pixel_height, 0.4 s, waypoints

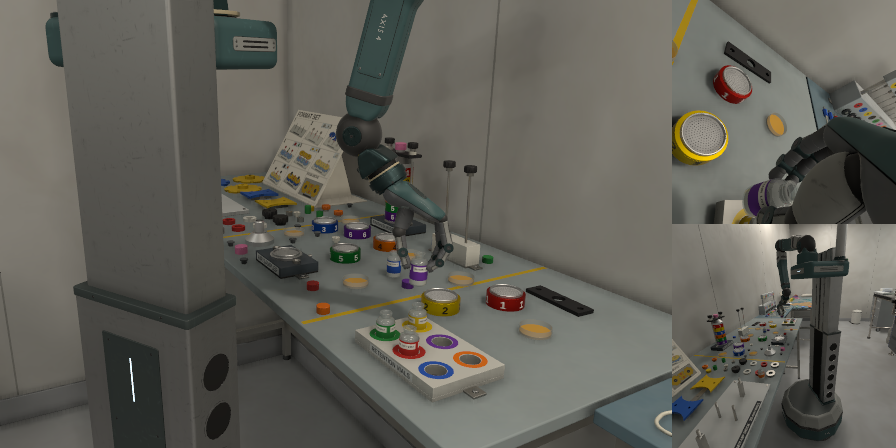R 143 325 930, -5 98 -17, 99 3 -12, 24, tips 15 28 124, 24 66 125, 6 66 125. Base. Camera 444, 0 27 96, 100 -1 0

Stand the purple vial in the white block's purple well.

R440298091499520500485t499509498i499495499m500495498 B500500500
